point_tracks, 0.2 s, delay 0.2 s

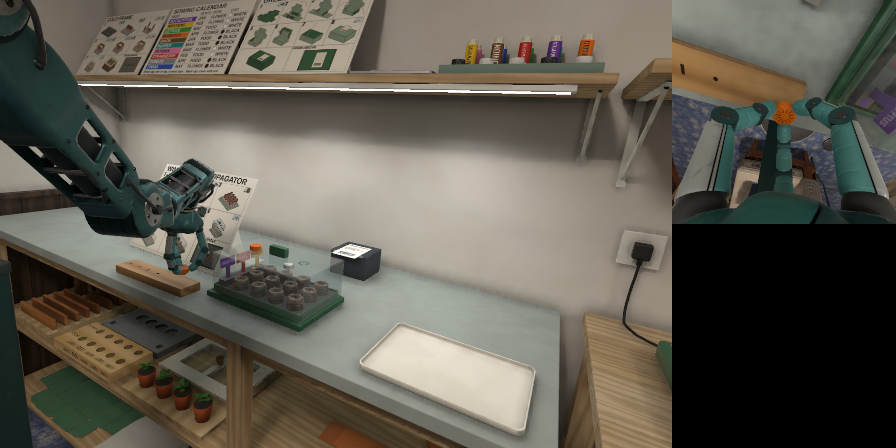R -380 104 946, -7 97 24, 75 21 -63, 24, tips 0 -19 152, 18 10 152, -18 10 152. Base. Camera 421, 7 -97 -24
0: (180.5, 217.9, 0.917)
1: (177.4, 262.5, 0.960)
2: (186.2, 267.4, 0.932)
3: (0.000, -0.019, 0.152)
4: (0.018, 0.010, 0.152)
5: (-0.018, 0.010, 0.152)
base: (0.000, 0.000, 0.000)

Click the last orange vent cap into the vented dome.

0: (187.1, 181.0, 0.892)
1: (185.1, 229.2, 0.930)
2: (191.2, 231.9, 0.912)
3: (0.000, -0.012, 0.149)
4: (0.007, 0.004, 0.147)
5: (-0.007, 0.004, 0.147)
